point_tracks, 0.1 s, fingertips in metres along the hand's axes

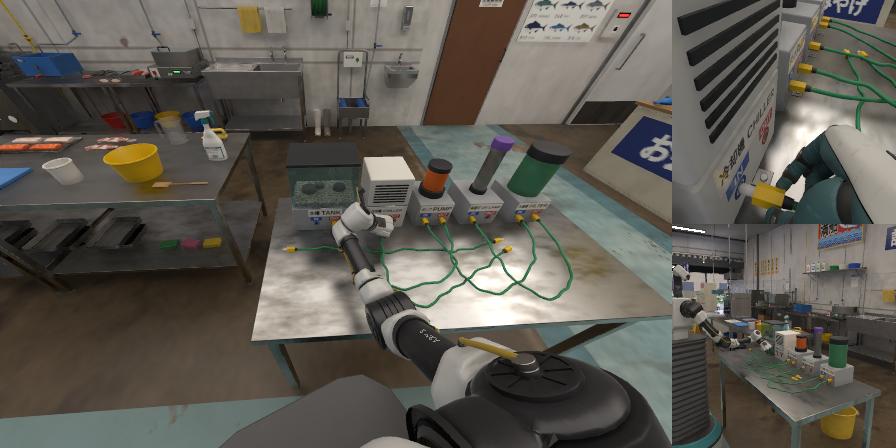R 163 13 875, -2 27 96, 100 -2 3, 5, tips 14 33 125, 15 62 125, 7 45 63, -10 43 56, -22 42 51. Base. Head -24 42. Camera 659, 1 -72 -69
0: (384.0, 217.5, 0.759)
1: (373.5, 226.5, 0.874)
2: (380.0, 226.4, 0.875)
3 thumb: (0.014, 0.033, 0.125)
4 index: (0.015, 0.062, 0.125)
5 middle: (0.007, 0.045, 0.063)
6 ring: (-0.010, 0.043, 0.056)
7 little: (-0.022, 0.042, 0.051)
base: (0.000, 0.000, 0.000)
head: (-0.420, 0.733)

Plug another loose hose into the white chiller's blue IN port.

0: (383.6, 216.1, 0.763)
1: (373.9, 225.2, 0.878)
2: (379.0, 225.1, 0.879)
3 thumb: (0.015, 0.044, 0.121)
4 index: (0.016, 0.053, 0.122)
6 ring: (-0.010, 0.042, 0.056)
7 little: (-0.021, 0.041, 0.051)
head: (-0.418, 0.733)
